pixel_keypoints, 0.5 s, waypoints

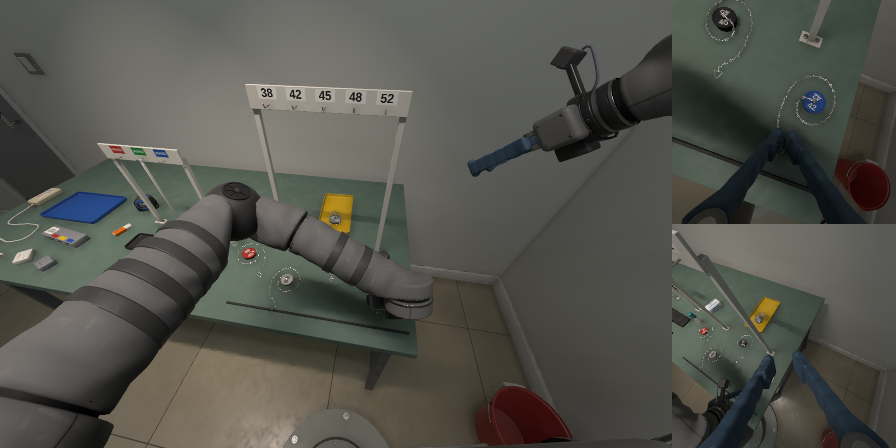R 300 -121 454, -30 16 94, 89 -32 33, 27. L 125 220 632, -2 39 92, 100 -2 3, 4. Camera 631, 0 -72 -69

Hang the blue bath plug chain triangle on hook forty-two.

R718362500 L551613533547618527537619527
